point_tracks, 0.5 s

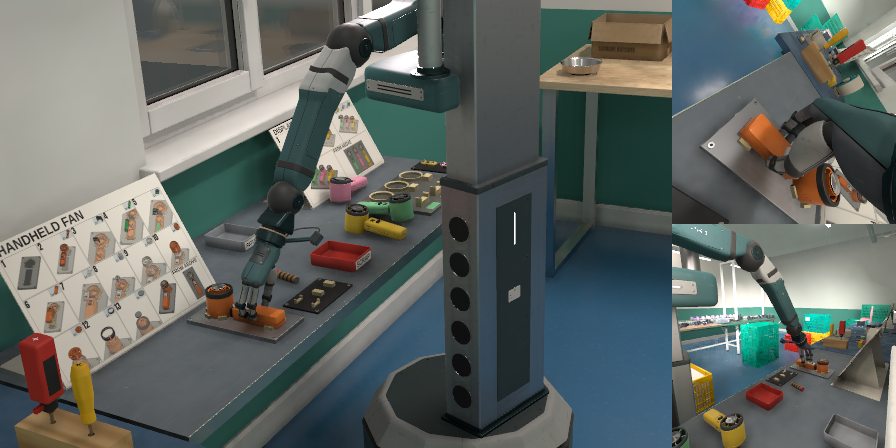R -161 177 2022, -7 90 44, -49 35 -80, 31, tips 15 23 124, 21 69 125, 4 70 125. Base. Camera 939, -6 -93 -37
0: (259.0, 257.7, 1.970)
1: (263.7, 303.7, 2.043)
2: (250.0, 314.2, 2.002)
3: (0.015, 0.023, 0.124)
4: (0.021, 0.069, 0.125)
5: (0.004, 0.070, 0.125)
base: (0.000, 0.000, 0.000)

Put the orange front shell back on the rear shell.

0: (259.3, 260.3, 1.972)
1: (262.2, 307.6, 2.040)
2: (252.3, 315.1, 2.010)
3: (0.016, 0.042, 0.119)
4: (0.021, 0.058, 0.122)
5: (0.004, 0.063, 0.123)
